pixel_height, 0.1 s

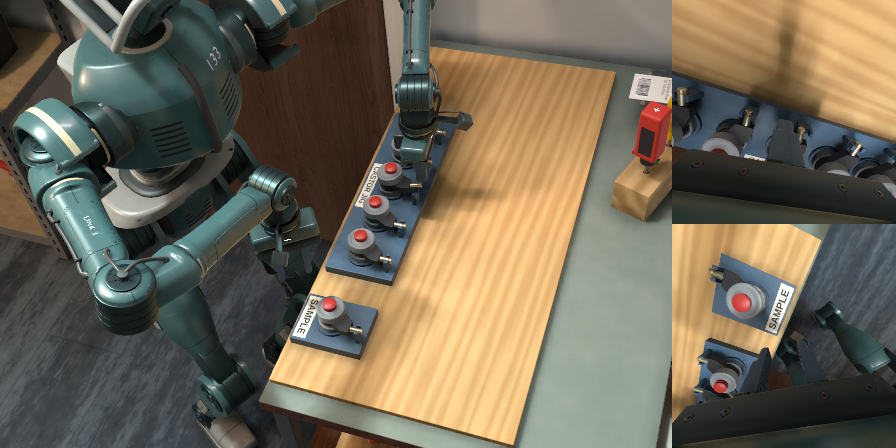R -234 1270 1002, 1 100 0, -97 1 -25, 37. L 2 1316 1246, 0 100 1, -27 1 -96, 0. Base. Camera 1390, -9 75 65, 99 12 0

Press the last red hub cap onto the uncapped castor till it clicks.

R293268120500500500500 L421173075500500500500 B500500500
